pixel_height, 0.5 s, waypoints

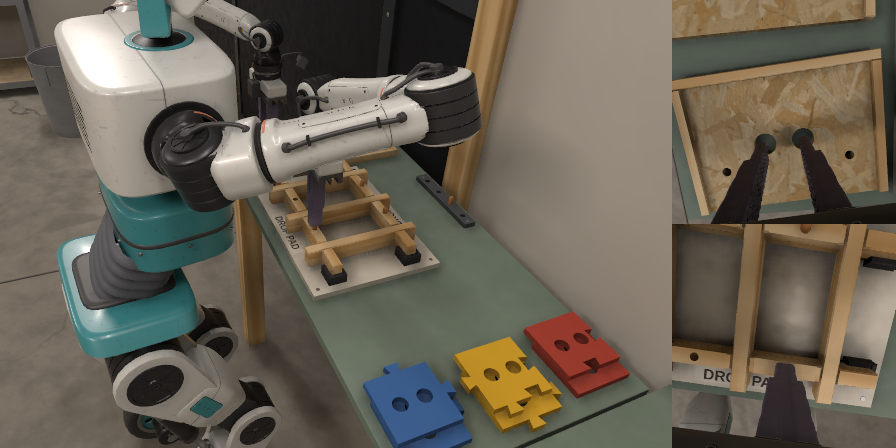R -8 643 865, 0 100 0, 40 0 -92, 0. L -135 674 1240, 0 100 0, 45 0 -89, 37. Base. Camera 707, 3 60 80, 100 -5 0

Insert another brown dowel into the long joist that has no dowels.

R314222053500500500501 L268138033500500500500 B500500500
